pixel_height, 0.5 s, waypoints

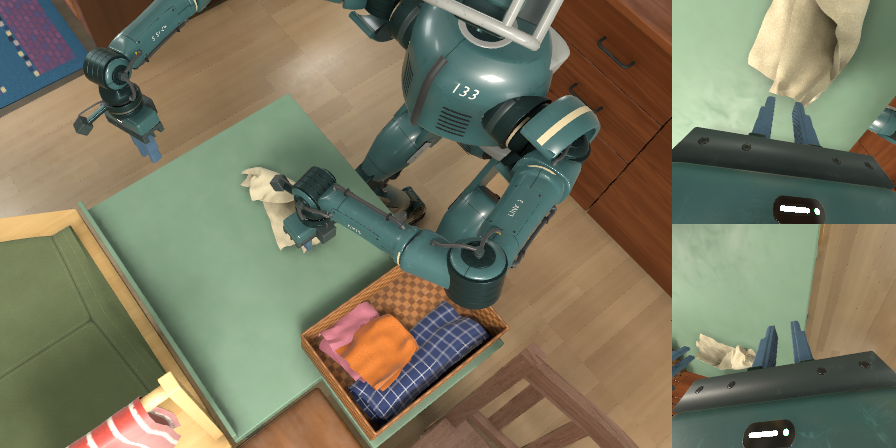R -318 1112 660, 16 97 -21, -77 25 59, 20. L 8 1168 506, 1 100 0, 79 -1 61, 25. Base. Camera 1212, 4 91 42, 100 -4 0

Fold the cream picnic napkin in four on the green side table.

L312242023500500500500
